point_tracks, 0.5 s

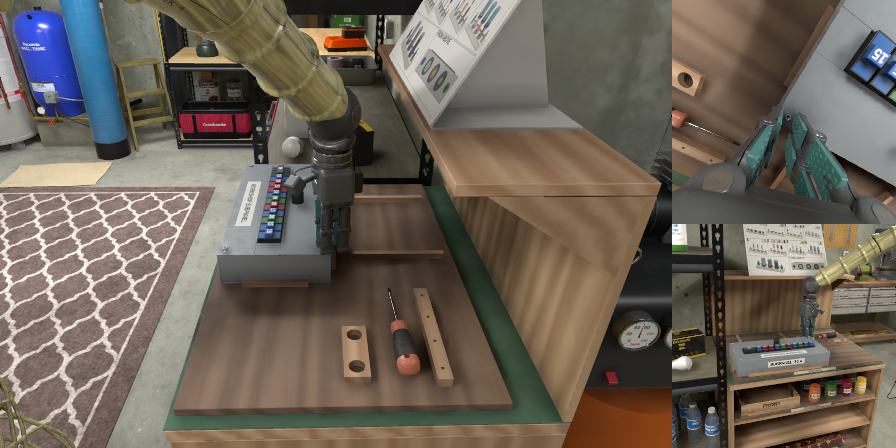R -7 28 866, -1 87 50, -27 -48 83, 16. Camera 558, 1 -86 -50
0: (331.5, 177.0, 0.806)
1: (334.0, 244.1, 0.851)
2: (328.7, 233.9, 0.881)

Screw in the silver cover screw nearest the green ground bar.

0: (323.6, 174.5, 0.817)
1: (333.7, 236.6, 0.874)
2: (314.1, 234.8, 0.879)
